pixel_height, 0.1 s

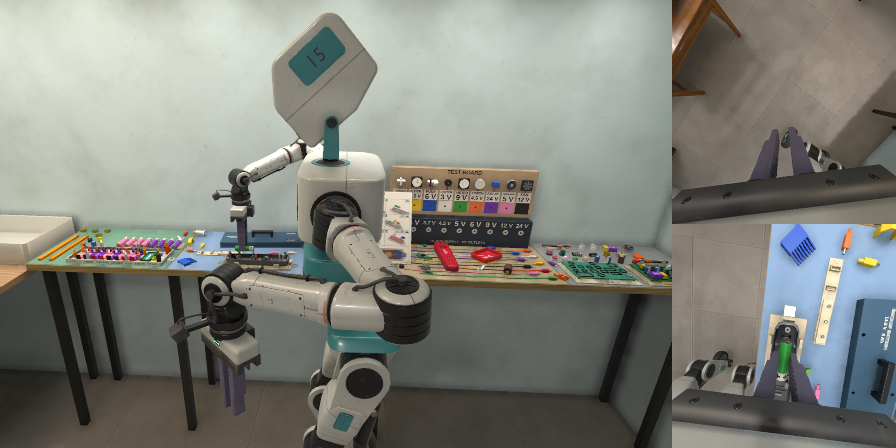R -327 638 1428, 0 100 -1, 4 1 100, 18. L -180 612 634, 0 100 0, -69 0 72, 18. Base. Camera 712, 1 35 94, 100 -2 0

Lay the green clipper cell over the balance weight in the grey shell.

R243248063500500500482 L233402100
